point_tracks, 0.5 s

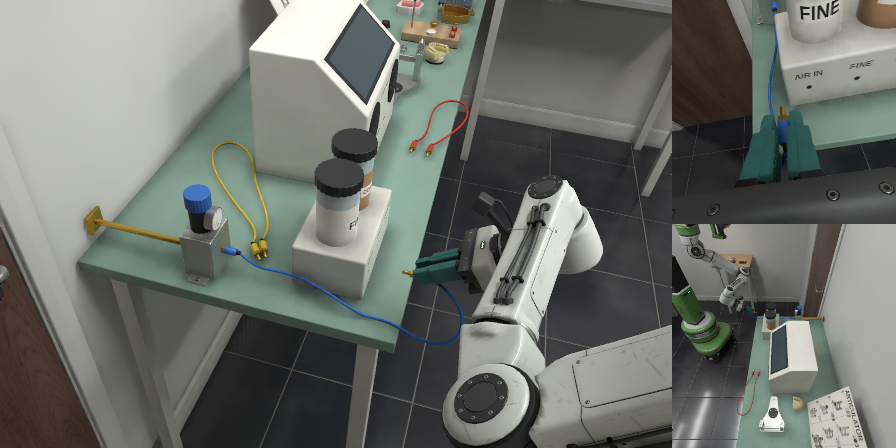R 141 75 931, -82 24 52, 28 -63 73, 13. Base. Camera 1644, 4 -74 -67
0: (496.3, 254.6, 0.869)
1: (421.7, 277.3, 0.919)
2: (425.2, 263.3, 0.943)
base: (0.000, 0.000, 0.000)

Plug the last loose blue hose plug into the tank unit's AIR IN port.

0: (473.6, 258.6, 0.934)
1: (405.8, 277.1, 0.989)
2: (408.1, 268.9, 1.004)
